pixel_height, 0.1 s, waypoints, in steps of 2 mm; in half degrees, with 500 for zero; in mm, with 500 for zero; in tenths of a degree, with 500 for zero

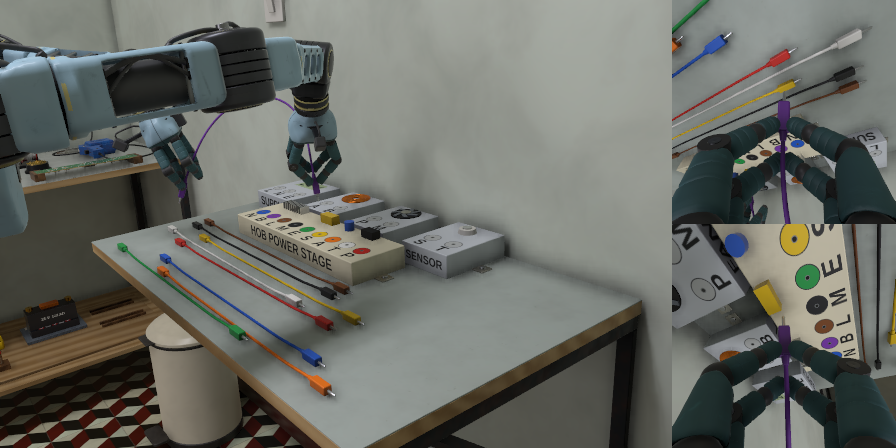R -59 268 1156, -6 92 38, -98 1 -19, 4, tips 19 -9 129, 19 12 130, -19 5 128, -19 -5 128. L -297 269 1185, 38 92 5, -12 -1 99, 4, tips 19 10 129, 19 -11 130, -19 -5 127, -19 5 127. Base. Camera 1199, -2 30 95, 100 7 0

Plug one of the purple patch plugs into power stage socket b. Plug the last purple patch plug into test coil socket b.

R318171465513521499496t500529481i500456463m500465469r500535469 L205177465501498496496t500472482i500543463m500535470r500465470 B500500500
